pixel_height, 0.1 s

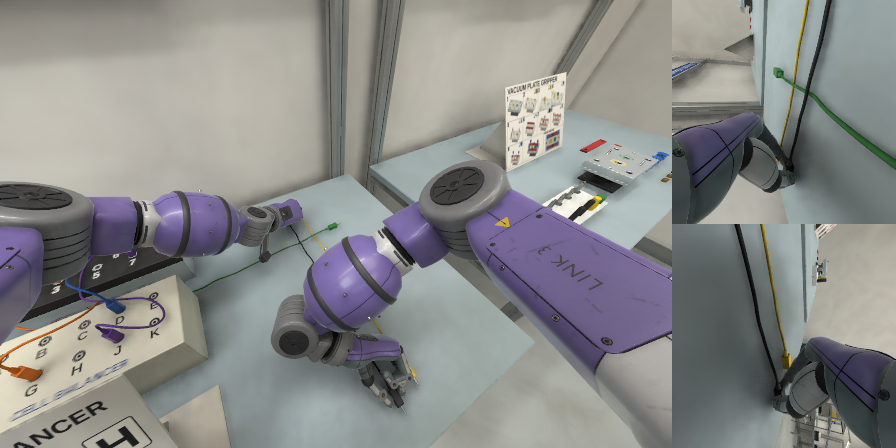R 101 497 69, 40 64 -66, 86 0 51, 3, tips 15 34 124, 16 60 125, 6 44 74, -10 40 66. L -159 497 517, -37 64 67, -87 0 -49, 2, tips 15 -35 125, 15 -60 127, 7 -43 74, -10 -40 66. Base. Head 0 46. Camera 510, 0 72 70, 100 0 0

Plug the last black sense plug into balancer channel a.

R393392013500500500497t501503500i500498500m500500500r500500500 L284215012500500500499t501490496i502511495m500500498r500499498 B500500500
